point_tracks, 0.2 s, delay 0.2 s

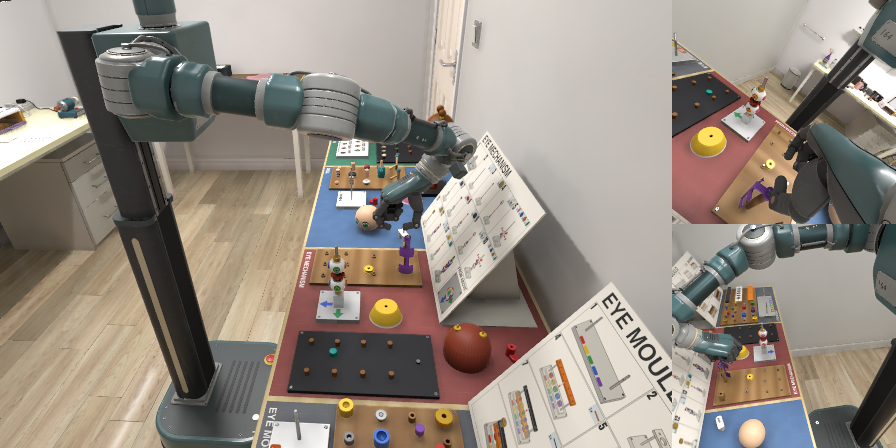R 134 15 929, -5 91 41, -100 -2 -7, 13, tips 17 27 107, 17 66 108, 7 43 74, -10 40 66, -21 39 59. Base. Camera 615, -4 -85 -52
0: (401.1, 178.5, 0.879)
1: (402.4, 229.9, 0.930)
2: (387.9, 229.7, 0.928)
3: (0.017, 0.027, 0.107)
4: (0.017, 0.066, 0.108)
5: (0.007, 0.043, 0.074)
6: (-0.010, 0.040, 0.066)
7: (-0.021, 0.039, 0.059)
base: (0.000, 0.000, 0.000)

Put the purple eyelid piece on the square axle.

0: (414.6, 183.2, 0.884)
1: (414.0, 233.7, 0.936)
2: (399.4, 232.4, 0.937)
3: (0.017, 0.028, 0.106)
